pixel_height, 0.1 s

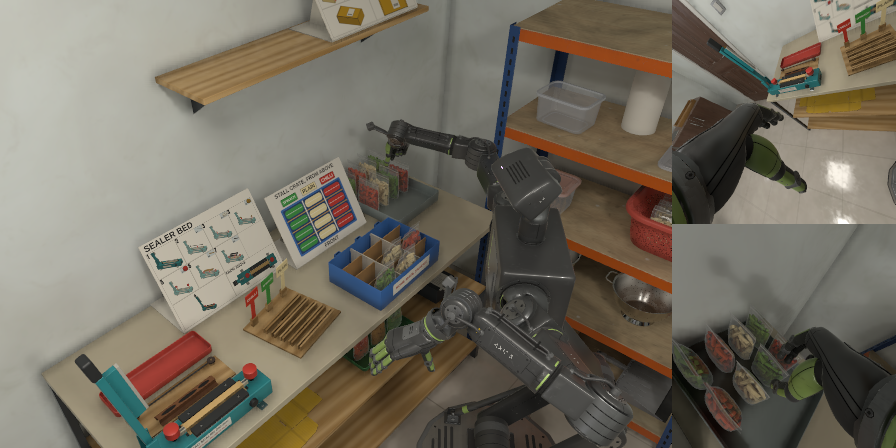R 158 1170 1957, -21 97 10, 33 -2 94, 33, tips 15 22 125, 24 71 126, 6 71 125, -10 40 66, -21 39 59. L 109 1016 847, 0 100 0, 99 0 -15, 96, tips 15 12 123, 21 -106 124, 4 -106 125, -13 -107 122, -28 -104 102. Base. Camera 1361, -2 60 80, 100 4 0

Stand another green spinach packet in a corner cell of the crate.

R388158179502512500501t500500500m501501500r500500499l500500500 L402363345 B500500500
